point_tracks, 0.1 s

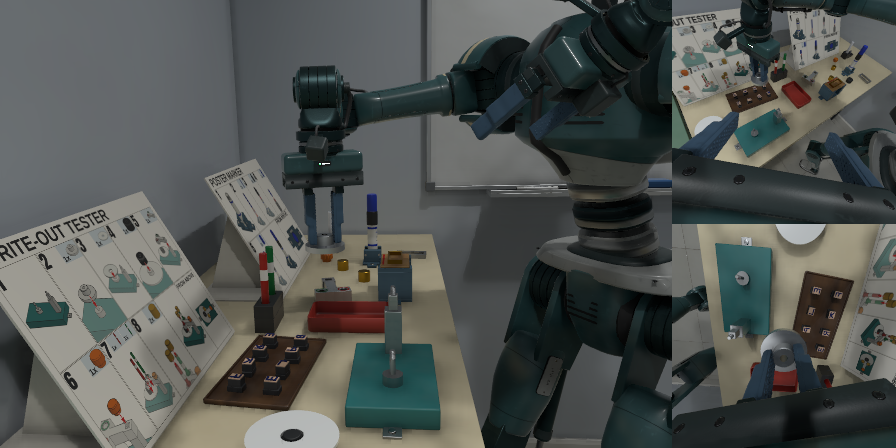R -17 16 834, 4 98 20, -98 7 -18, 25. L 212 -114 675, -52 49 70, 77 -9 63, 110. Base. Camera 402, -3 -98 -20
0: (320.2, 151.6, 0.809)
1: (338.6, 232.6, 0.838)
2: (308.4, 235.0, 0.830)
10: (598.6, 56.1, 0.591)
11: (542.8, 127.2, 0.716)
12: (480.2, 125.8, 0.634)
base: (0.000, 0.000, 0.000)

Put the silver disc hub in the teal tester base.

0: (344.1, 177.5, 0.792)
1: (353.5, 260.2, 0.818)
2: (339.8, 261.3, 0.815)
10: (598.7, 56.2, 0.591)
11: (542.8, 127.3, 0.716)
12: (480.2, 125.8, 0.634)
